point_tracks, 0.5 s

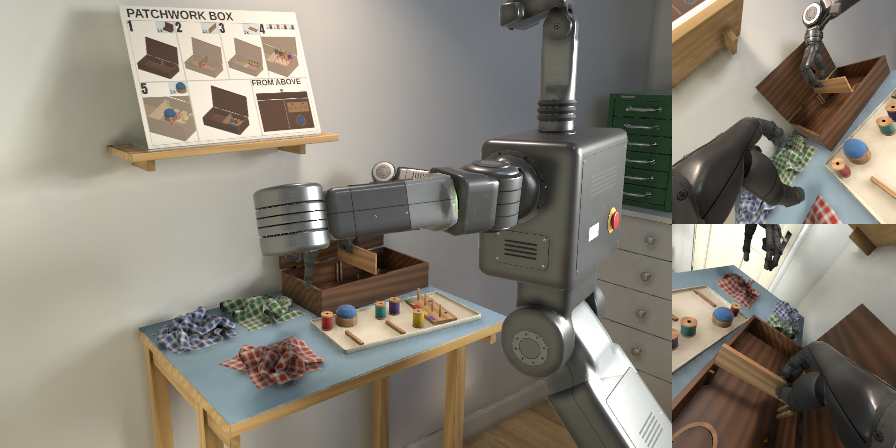R 45 67 1631, -6 99 15, -83 3 -55, 0, tips 13 40 124, 20 55 125, 4 55 125, -10 43 56, -22 42 51. L -68 99 1312, -5 82 57, 18 56 -81, 73, tips 15 -2 125, 24 -90 126, 6 -91 125, -10 -40 66, -21 -39 60. Base. Camera 604, -2 -97 -26
0: (354.4, 203.8, 1.613)
1: (354.4, 247.2, 1.636)
2: (348.4, 247.6, 1.625)
3: (0.013, 0.040, 0.124)
4: (0.020, 0.055, 0.125)
5: (0.004, 0.055, 0.125)
6: (-0.010, 0.043, 0.056)
7: (-0.022, 0.042, 0.051)
10: (305.2, 222.9, 1.245)
11: (307.1, 281.6, 1.275)
12: (301.2, 255.1, 1.350)
13: (0.015, -0.002, 0.125)
14: (0.024, -0.090, 0.126)
15: (0.006, -0.091, 0.125)
16: (-0.010, -0.040, 0.066)
17: (-0.021, -0.039, 0.060)
base: (0.000, 0.000, 0.000)

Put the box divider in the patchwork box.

0: (354.5, 206.7, 1.615)
1: (354.4, 250.0, 1.638)
2: (348.4, 250.4, 1.627)
3: (0.015, 0.068, 0.111)
4: (0.020, 0.036, 0.117)
5: (0.005, 0.042, 0.118)
6: (-0.010, 0.043, 0.055)
10: (305.1, 223.0, 1.244)
11: (307.0, 281.7, 1.275)
12: (301.1, 255.1, 1.350)
13: (0.016, -0.003, 0.124)
14: (0.024, -0.091, 0.126)
